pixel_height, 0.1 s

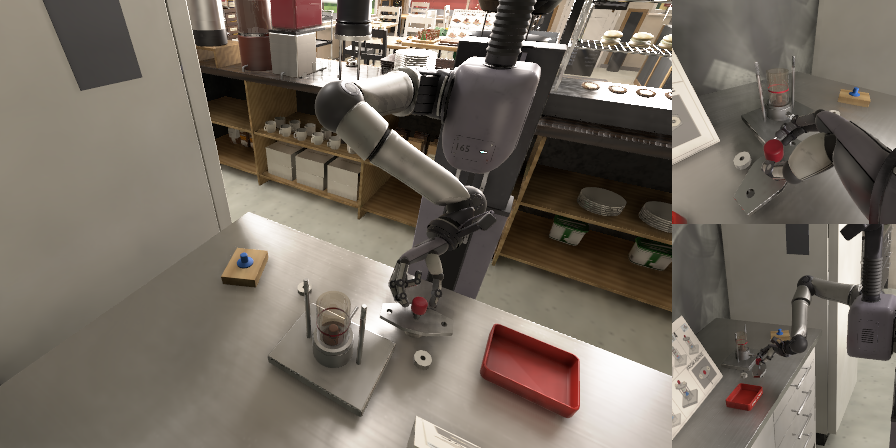R 148 439 380, -1 64 -77, -100 -1 1, 34, tips 13 16 104, 20 63 105, 5 62 105, -8 34 53. Base. Camera 510, 1 59 80, 100 -2 0

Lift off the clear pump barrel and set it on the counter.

R418299071500500500501t500500500i500500500m500500500r500500502 B500500500
